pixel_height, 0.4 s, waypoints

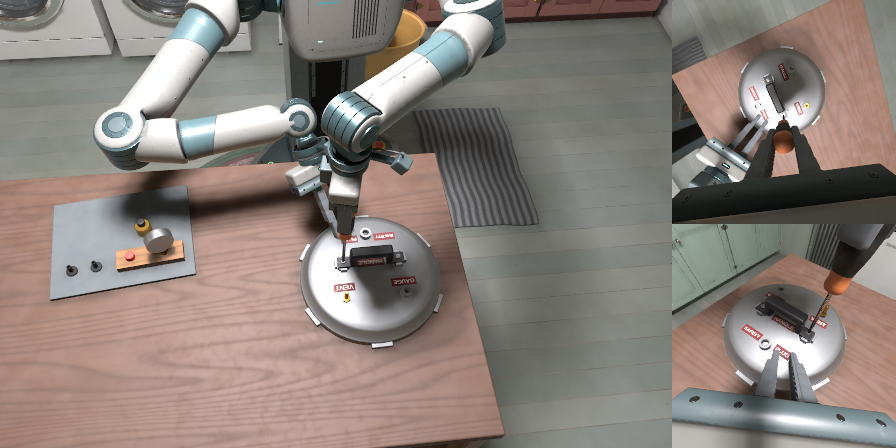R 42 1050 648, 37 76 -54, -82 0 -57, 18. L 40 885 571, 0 100 0, -14 0 -99, 29. Base. Camera 1109, 2 85 53, 100 -3 0

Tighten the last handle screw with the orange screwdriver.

R342230054501500501501 L344218222500614500490 B500500500
